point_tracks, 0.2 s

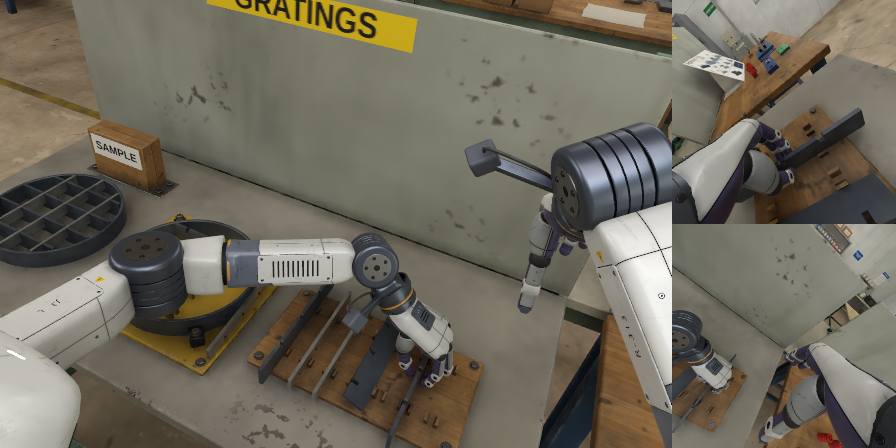R 235 54 594, -7 78 63, 45 -54 71, 96, tips 15 -12 123, 21 106 124, 4 106 125, -13 107 122, -28 104 102. L 137 247 834, -3 79 61, -89 -29 34, 13, tips 15 -33 124, 24 -61 125, 7 -60 125, -10 -40 66, -21 -39 60. Camera 734, 7 -78 -63
0: (571.4, 184.7, 0.519)
1: (525.5, 300.5, 0.553)
2: (542.1, 240.9, 0.635)
3: (0.015, -0.012, 0.123)
4: (0.021, 0.106, 0.124)
5: (0.004, 0.106, 0.125)
6: (-0.013, 0.107, 0.122)
7: (-0.028, 0.104, 0.102)
10: (427.6, 323.8, 0.761)
11: (408.2, 368.5, 0.840)
12: (427.2, 376.4, 0.829)
13: (0.015, -0.033, 0.124)
14: (0.024, -0.061, 0.125)
15: (0.007, -0.060, 0.125)
16: (-0.010, -0.040, 0.066)
17: (-0.021, -0.039, 0.060)

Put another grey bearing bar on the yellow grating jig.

0: (571.4, 184.7, 0.518)
1: (525.4, 300.6, 0.552)
2: (542.0, 241.0, 0.635)
10: (427.3, 324.7, 0.762)
11: (409.8, 369.9, 0.840)
12: (425.1, 376.3, 0.831)
13: (0.015, -0.036, 0.124)
14: (0.024, -0.057, 0.125)
15: (0.007, -0.055, 0.125)
17: (-0.021, -0.039, 0.059)
